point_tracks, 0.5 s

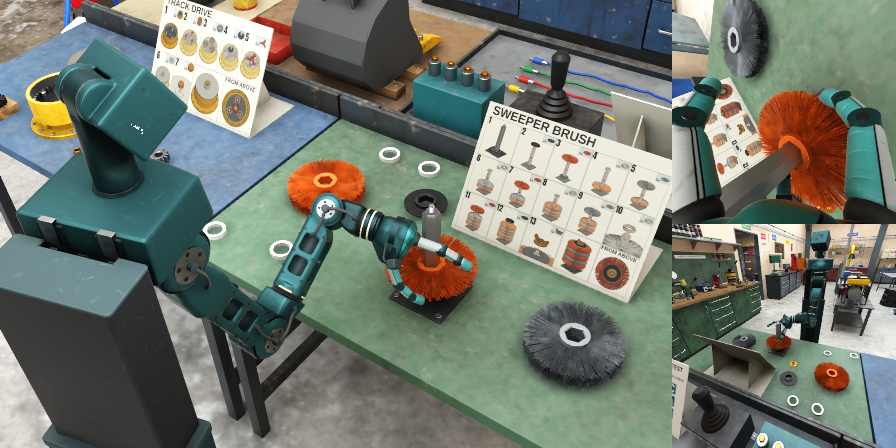R 195 98 1525, 72 60 34, -58 25 78, 134, tips 0 -84 152, 50 29 157, -73 42 150. Base. Camera 1217, -7 -74 -66
0: (391.9, 236.4, 1.484)
1: (461.9, 264.6, 1.465)
2: (408.7, 280.3, 1.585)
3: (0.000, -0.084, 0.152)
4: (0.050, 0.029, 0.157)
5: (-0.073, 0.042, 0.150)
base: (0.000, 0.000, 0.000)

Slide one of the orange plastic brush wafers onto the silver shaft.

0: (392.4, 245.9, 1.499)
1: (458.9, 274.7, 1.487)
2: (411.1, 287.9, 1.595)
3: (0.000, -0.085, 0.152)
4: (0.031, 0.018, 0.156)
5: (-0.052, 0.029, 0.155)
